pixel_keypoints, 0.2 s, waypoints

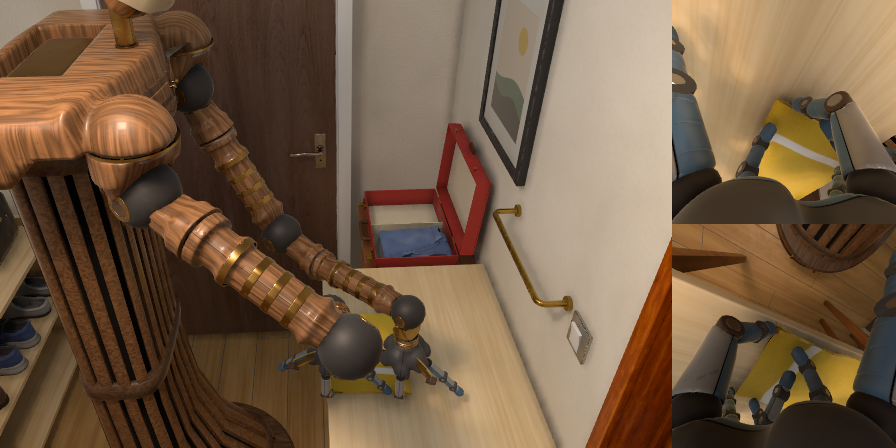R -6 426 1558, 3 77 63, 27 -62 74, 40, tips 0 -30 179, 146 0 158, 0 30 179, -146 0 157. L 181 428 1552, 3 78 63, -27 61 -74, 40, tips 0 30 179, 146 0 157, 0 -30 179, -147 0 157. Base. Camera 1341, -1 -81 -58

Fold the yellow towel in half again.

R495693501t500500500i500500500m500500500r500500500 L568694500564752498568722502t500500500i500500500m500500500r500500500 B500500500
